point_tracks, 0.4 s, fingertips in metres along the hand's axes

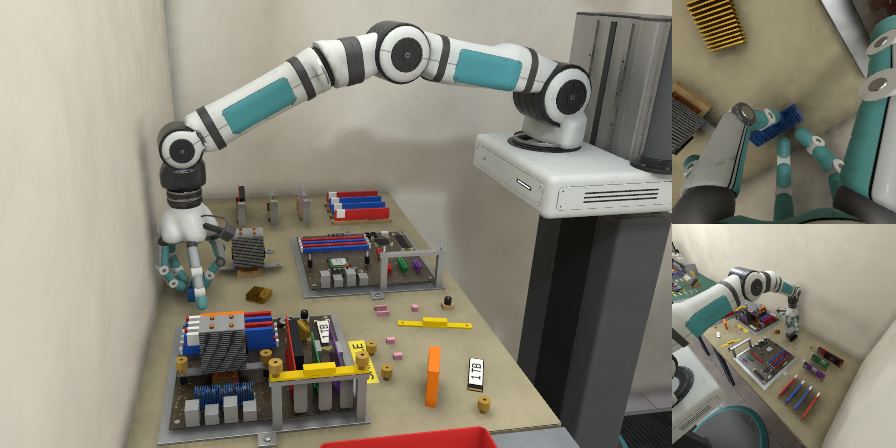R -261 102 1069, -1 93 38, -100 1 -4, 28, tips 0 -22 147, 113 -37 129, 13 18 146, -13 17 146, -113 -37 129. Base. Camera 1332, 1 -93 -38
0: (185.8, 217.9, 1.024)
1: (204.6, 279.1, 1.070)
2: (178.2, 279.4, 1.068)
3 thumb: (0.000, -0.022, 0.147)
4 index: (0.113, -0.037, 0.129)
5 middle: (0.013, 0.018, 0.146)
6 ring: (-0.013, 0.017, 0.146)
7 little: (-0.113, -0.037, 0.129)
base: (0.000, 0.000, 0.000)

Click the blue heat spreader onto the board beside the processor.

0: (186.1, 220.5, 1.026)
1: (203.6, 281.5, 1.072)
2: (179.5, 281.7, 1.070)
3 thumb: (0.000, -0.018, 0.147)
5 middle: (0.011, 0.016, 0.147)
6 ring: (-0.011, 0.016, 0.147)
